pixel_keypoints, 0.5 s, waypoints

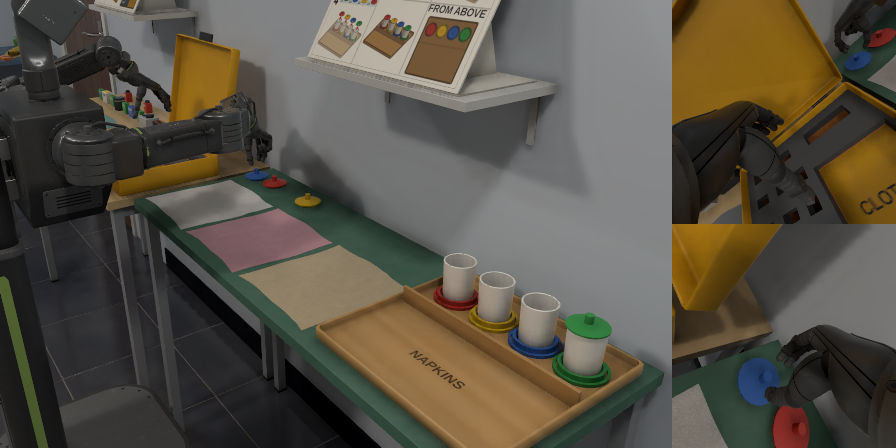R -229 -185 1850, 0 91 41, 44 -37 82, 35, tips 13 15 104, 20 63 106, 5 63 105, -8 34 55, -18 33 50. L -534 -329 1873, 0 91 41, -81 24 -53, 81, tips 13 10 103, 18 -89 104, 3 -90 105, -11 -90 102, -24 -88 86. Base. Camera 645, 0 -91 -41

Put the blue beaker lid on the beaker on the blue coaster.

R418356508416419510424412506t500500500m500500500r500500500l500500500 L312268500
